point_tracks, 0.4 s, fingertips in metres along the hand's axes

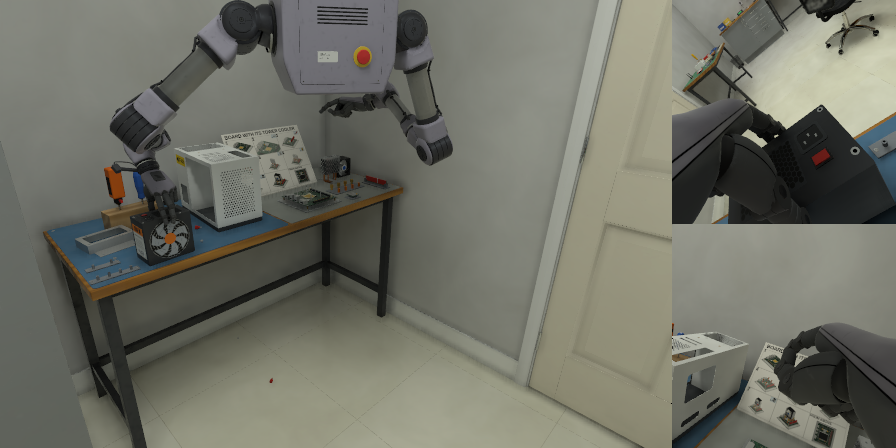R -9 -386 1562, -61 75 24, -67 -66 35, 0, tips 33 78 95, 26 110 121, 5 40 64, -11 38 58, -27 36 55. L -538 -25 1270, 3 94 35, -73 -22 65, 96, tips 15 13 123, 26 -105 124, 5 -107 125, -11 -40 66, -27 -37 59. Base. Camera 1353, 1 -92 -38
0: (352.5, 94.4, 1.533)
1: (334.4, 122.2, 1.559)
2: (330.9, 119.2, 1.566)
3 thumb: (0.033, 0.078, 0.095)
4 index: (0.026, 0.110, 0.121)
5 middle: (0.005, 0.040, 0.064)
6 ring: (-0.011, 0.038, 0.058)
7 little: (-0.027, 0.036, 0.055)
10: (152.3, 176.8, 1.228)
11: (151.2, 211.1, 1.307)
12: (168.3, 219.0, 1.232)
13 thumb: (0.015, 0.013, 0.123)
14 index: (0.026, -0.105, 0.124)
15 middle: (0.005, -0.107, 0.125)
16 ring: (-0.011, -0.040, 0.066)
17 little: (-0.027, -0.037, 0.059)
base: (0.000, 0.000, 0.000)

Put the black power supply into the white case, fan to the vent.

7 little: (-0.027, 0.035, 0.055)
10: (152.3, 176.7, 1.228)
11: (151.4, 211.3, 1.306)
12: (167.9, 218.8, 1.233)
13 thumb: (0.014, 0.009, 0.124)
14 index: (0.026, -0.098, 0.125)
15 middle: (0.005, -0.099, 0.125)
